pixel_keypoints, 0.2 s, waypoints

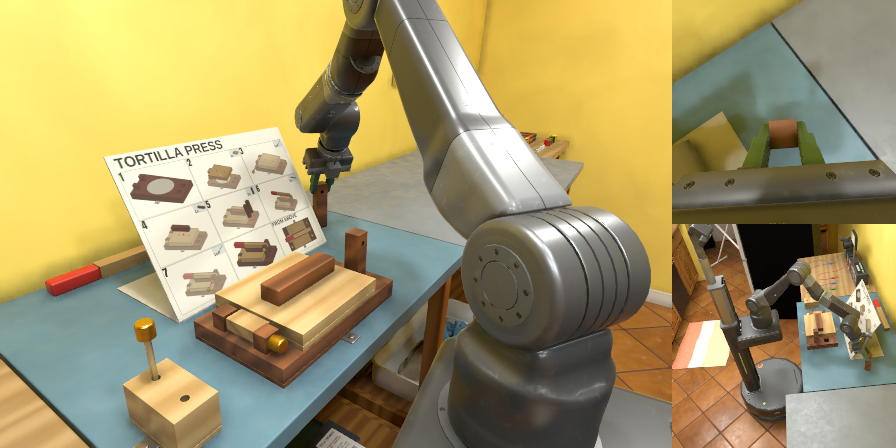R -41 -94 1107, -22 63 74, 91 -14 39, 29. Base. Camera 429, 2 -93 -37

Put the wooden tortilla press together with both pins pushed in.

R493380492479434497487433487
